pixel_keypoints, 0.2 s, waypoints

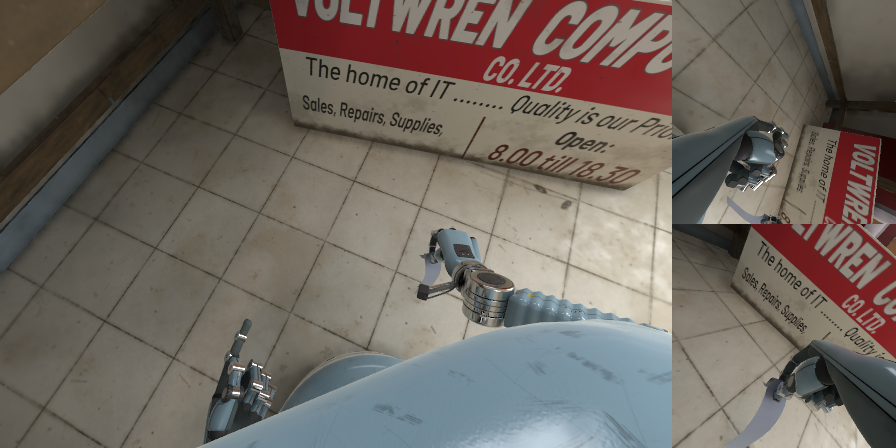R 240 78 708, -2 52 85, 12 -84 52, 0, tips 19 82 126, 21 97 127, 7 72 71, -10 65 58, -22 63 51. L -116 201 437, 56 -83 3, 36 21 -91, 0, tips 34 -119 86, 32 -167 127, 6 -63 69, -9 -58 63, -21 -58 57. Head -20 69. Camera 925, 0 -36 -93

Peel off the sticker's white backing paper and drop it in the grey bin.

R619496451600542458599531459t499515493i500483494m501499497r500500500l501500500 L376800500t500500500i500500501m500500500r500500500l500500500
